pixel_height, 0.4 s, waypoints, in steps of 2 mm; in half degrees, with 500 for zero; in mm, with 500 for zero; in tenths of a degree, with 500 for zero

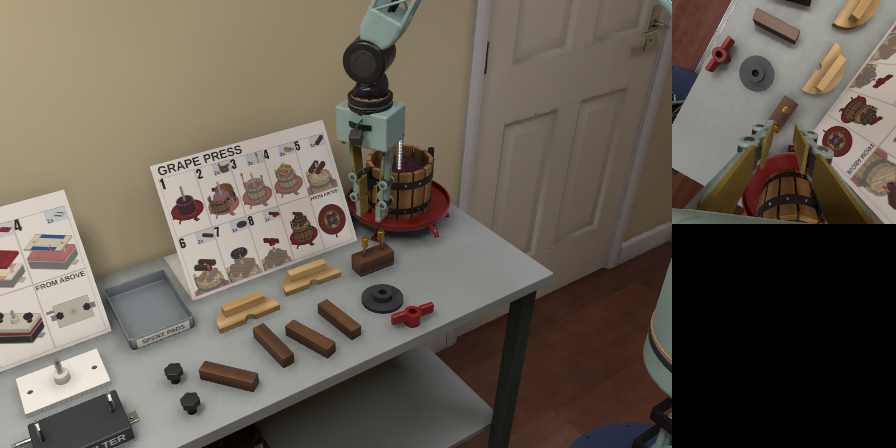R 60 765 1233, 2 100 1, -84 1 54, 34. Base. Camera 1680, -1 55 84, 100 2 0

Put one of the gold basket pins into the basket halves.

R362218449499492502500 B500500500
